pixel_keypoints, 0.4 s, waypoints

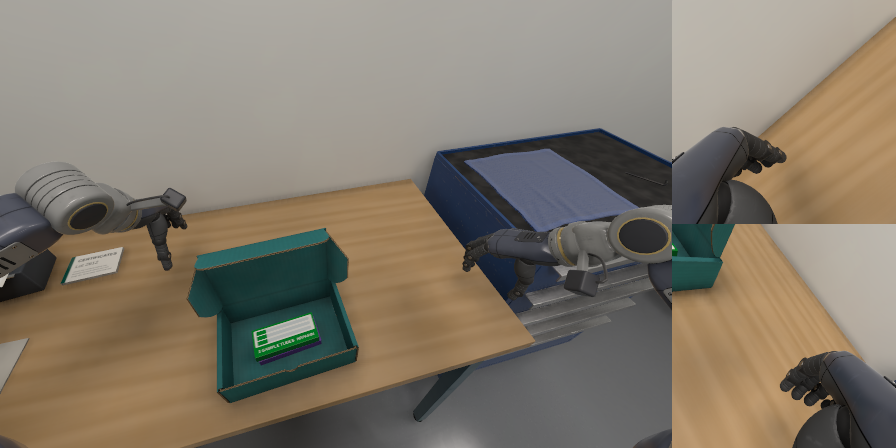R 297 105 536, -1 71 70, -67 -53 52, 73, tips 15 3 125, 21 91 125, 4 91 126, -12 91 122, -27 89 109. L -328 36 564, 0 71 70, 16 69 -70, 95, tips 15 9 124, 21 -98 126, 3 -103 125, -12 -103 122, -28 -102 104. Base. Camera 583, 0 -71 -70

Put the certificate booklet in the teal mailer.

R679515511676602506628555511t501499500i500501500m500500500r500500500l499503498 L312455510332558505347494512t500500500i500496499m500500500r500500500l500500500 B500500500
